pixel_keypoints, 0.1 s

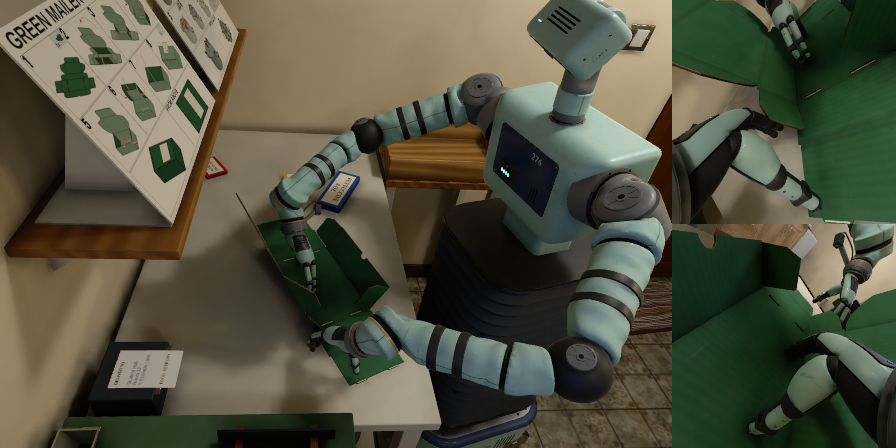R -78 129 1112, -8 79 61, 38 59 -71, 81, tips 13 -11 102, 18 90 104, 4 90 105. L -1 273 924, -8 77 64, 82 41 -39, 81, tips 13 11 103, 17 -90 104, 3 -91 105. Base. Camera 824, 8 -77 -64

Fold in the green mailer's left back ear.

R470528508462562507475600514t499505501i500499500m502490503 L512638510525712511486672509t500500500i501500500m500500500 B500500500
